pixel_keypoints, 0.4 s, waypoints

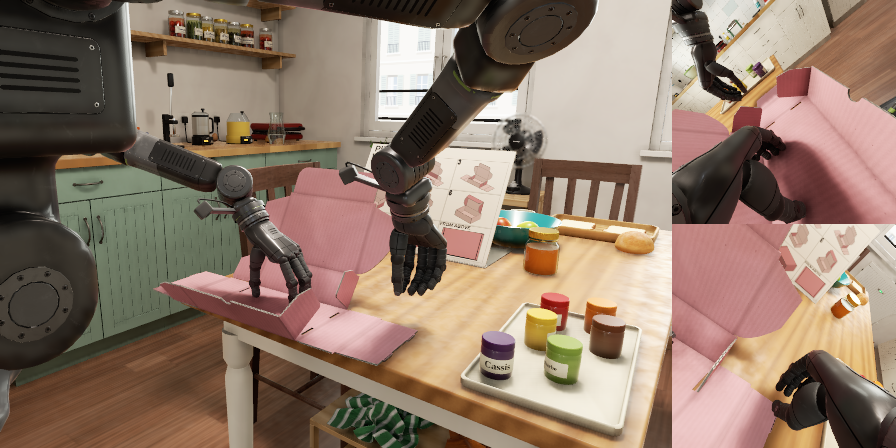R 111 103 809, -15 98 9, 55 1 84, 12, tips 15 33 124, 21 60 126, 4 61 125, -13 61 121, -27 63 109. L -115 134 915, 0 97 23, -85 -12 51, 76, tips 15 -2 125, 21 -92 125, 4 -93 125, -12 -93 122, -27 -93 108. Base. Camera 353, 1 -97 -22

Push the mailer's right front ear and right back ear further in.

R577488506564595503570594498t500500500i500500500m500499500r500500500l500500500 L435522502416605503458623500t501502500i500500500m500496501r500500500l500499499 B500500500
